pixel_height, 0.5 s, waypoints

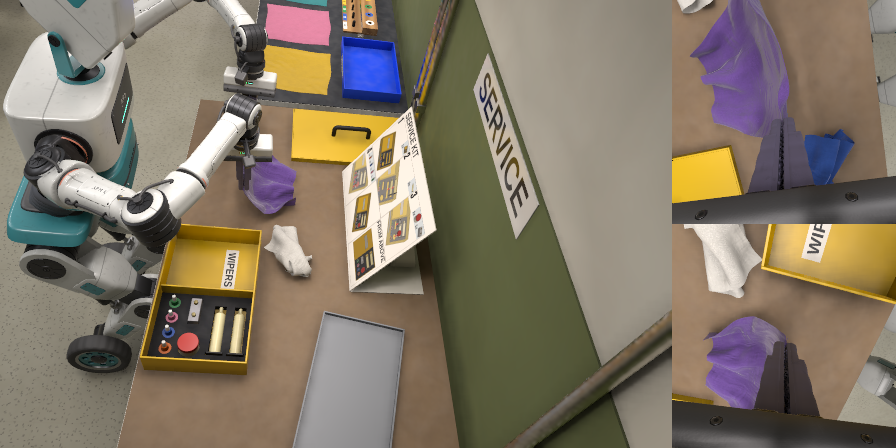R -103 985 917, -1 99 13, -100 0 -10, 2. L -111 978 1114, -1 99 -13, -100 0 4, 2. Base. Camera 1131, 10 77 63, 99 -13 0

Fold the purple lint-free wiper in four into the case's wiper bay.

R222163212500509501498 L230108217500493501499 B500500500
